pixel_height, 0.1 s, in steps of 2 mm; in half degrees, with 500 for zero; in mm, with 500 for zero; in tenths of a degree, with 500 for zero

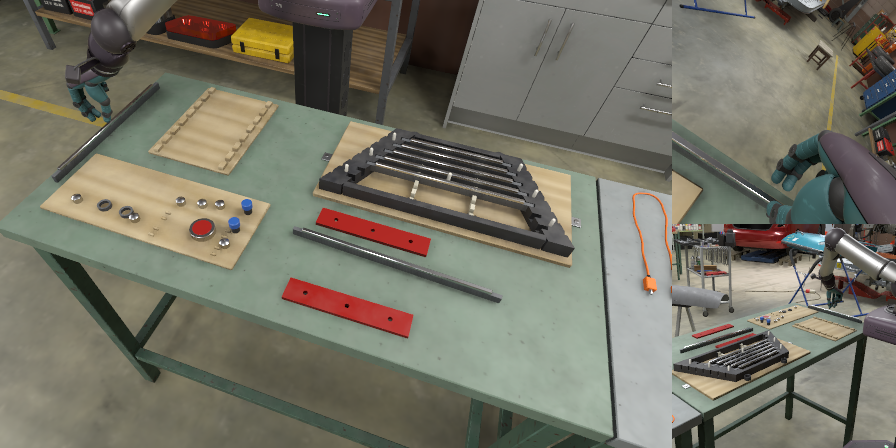R -502 611 798, 0 100 0, -95 0 32, 17, tips 15 31 125, 24 63 125, 7 63 125, -10 40 66, -22 39 60. Base. Camera 1525, 3 77 63, 100 -4 0

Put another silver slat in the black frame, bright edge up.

R103123445500500500499t500499500i500501500m500501500r500500500l500500500 B500500500
